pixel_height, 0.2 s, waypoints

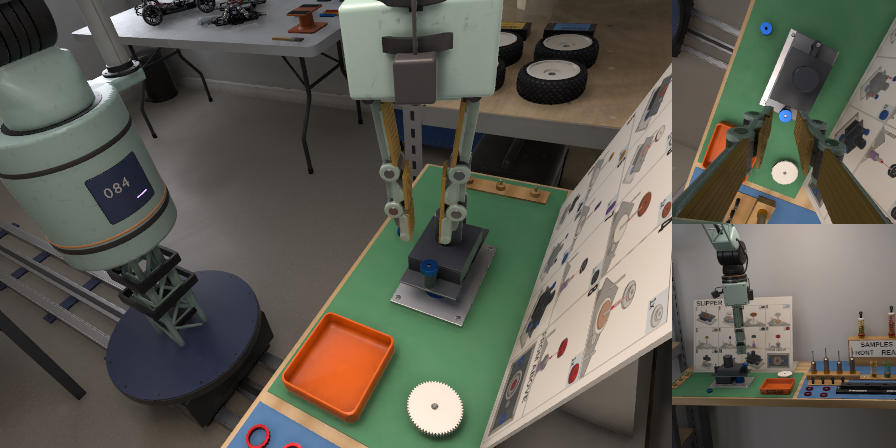R 54 326 376, 0 100 1, 97 0 -26, 30. Camera 475, -10 65 76, 99 15 0

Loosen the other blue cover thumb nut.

R427226142499537500500
